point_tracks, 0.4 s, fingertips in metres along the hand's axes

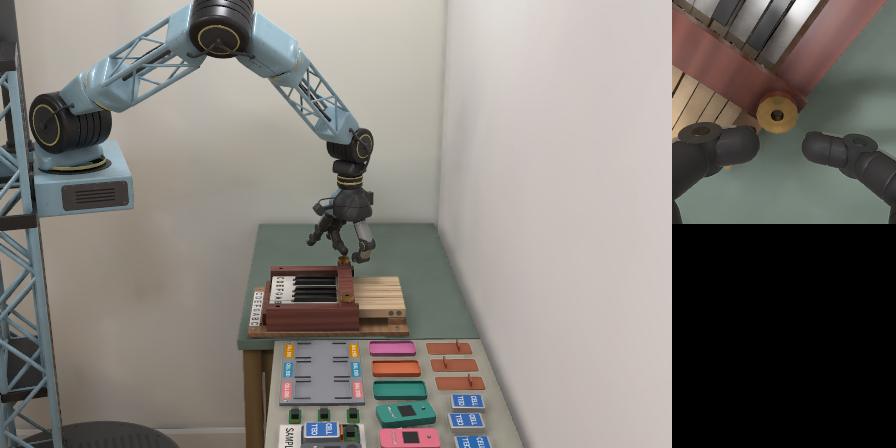R 32 78 2080, 0 95 33, -57 -27 78, 28, tips 0 -29 158, 30 122 160, 0 22 158, -30 125 157. Camera 833, 0 -95 -32
0: (348.8, 208.0, 2.040)
1: (354.4, 258.9, 2.061)
2: (342.7, 252.9, 2.098)
3 thumb: (0.000, -0.029, 0.158)
4 index: (0.030, 0.122, 0.160)
5 middle: (0.000, 0.022, 0.158)
6 ring: (-0.030, 0.125, 0.157)

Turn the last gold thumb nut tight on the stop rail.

0: (341.6, 207.9, 2.041)
1: (347.9, 258.8, 2.061)
2: (334.4, 252.7, 2.099)
4 index: (0.030, 0.126, 0.155)
5 middle: (0.000, 0.026, 0.160)
6 ring: (-0.030, 0.124, 0.157)
